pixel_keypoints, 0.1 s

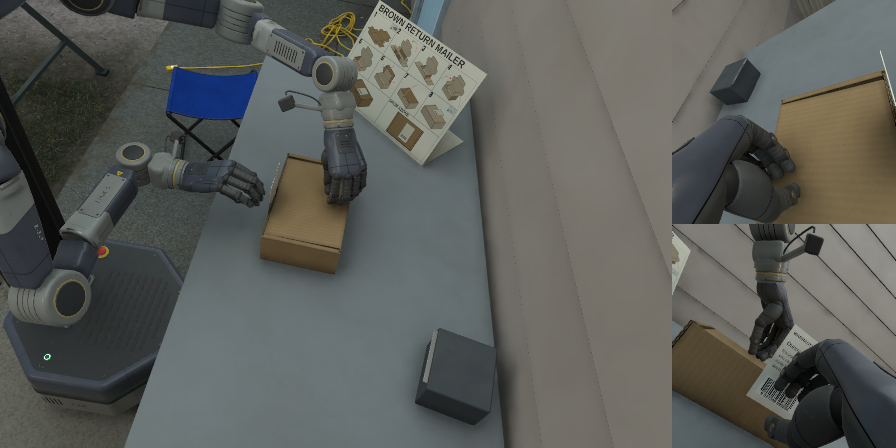R -172 -57 1021, 69 55 48, 71 -36 -61, 26, tips 15 26 125, 21 67 125, 4 68 125, -12 68 122, -28 70 109. L -11 -62 1019, -17 67 73, -35 -73 59, 11, tips 15 -35 124, 21 -60 125, 4 -62 125, -12 -61 122, -28 -63 109. Base. Camera 1663, 15 -61 -77

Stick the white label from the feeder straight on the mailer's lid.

R368404499410463499424448494t500501500i500500500m500500500r500500500l500500500 L504388504490445507496465502t499507502i500500500m500497501r500500500l500500500 B500500500
